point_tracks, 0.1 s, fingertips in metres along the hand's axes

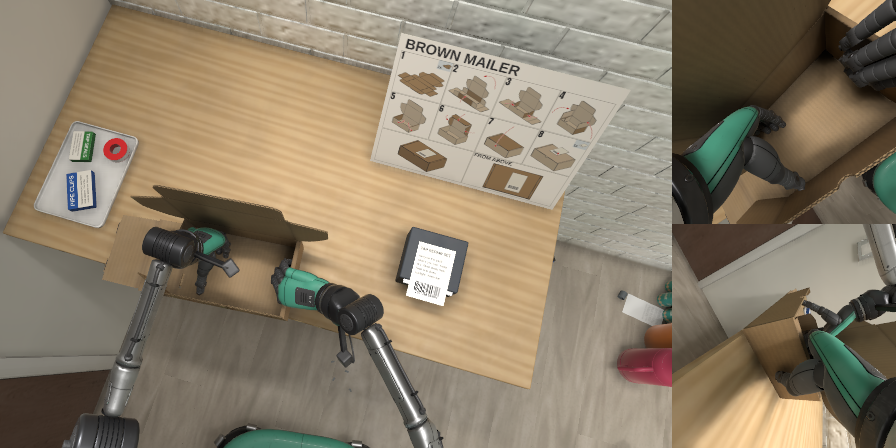R -86 115 993, -12 -27 95, -99 0 -13, 3, tips 15 41 123, 19 60 123, 4 58 123, -12 57 121, -27 59 109. L -257 94 994, -15 64 75, -31 70 -65, 87, tips 15 6 125, 21 -95 126, 4 -97 125, -12 -99 121, -28 -99 105. Base. Camera 1874, 0 -25 -97
0: (296.5, 303.4, 0.878)
1: (299.5, 278.3, 0.994)
2: (288.2, 278.5, 0.991)
3 thumb: (0.015, 0.041, 0.123)
4 index: (0.019, 0.060, 0.123)
5 middle: (0.004, 0.058, 0.123)
6 ring: (-0.012, 0.057, 0.121)
7 little: (-0.027, 0.059, 0.109)
10: (208.9, 232.2, 0.903)
11: (199.1, 288.2, 0.959)
12: (223.5, 249.4, 1.028)
13 thumb: (0.015, 0.006, 0.125)
14 index: (0.021, -0.095, 0.126)
15 middle: (0.004, -0.097, 0.125)
16 ring: (-0.012, -0.099, 0.121)
17 little: (-0.028, -0.099, 0.105)
base: (0.000, 0.000, 0.000)

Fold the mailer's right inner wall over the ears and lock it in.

0: (296.4, 303.1, 0.881)
1: (298.3, 278.5, 0.997)
2: (288.7, 278.7, 0.994)
3 thumb: (0.022, 0.079, 0.099)
4 index: (0.020, 0.042, 0.116)
5 middle: (0.004, 0.050, 0.120)
6 ring: (-0.012, 0.054, 0.120)
10: (208.9, 236.5, 0.914)
11: (197.6, 293.7, 0.966)
12: (223.8, 251.9, 1.042)
13 thumb: (0.015, 0.010, 0.124)
14 index: (0.021, -0.110, 0.122)
15 middle: (0.004, -0.111, 0.124)
16 ring: (-0.012, -0.104, 0.121)
17 little: (-0.028, -0.103, 0.103)
